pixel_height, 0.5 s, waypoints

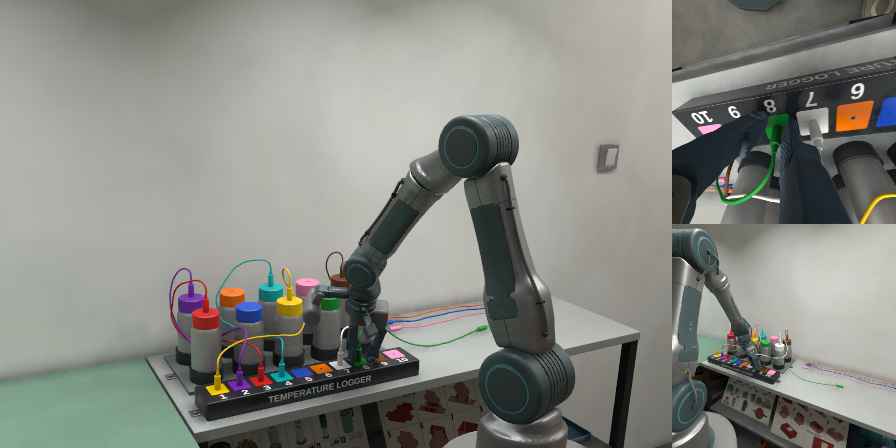R 64 632 1447, -3 95 32, -100 -4 1, 22. Base. Camera 691, 1 22 98, 100 -3 0

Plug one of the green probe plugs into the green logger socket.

R355348077500500500500 B500500500
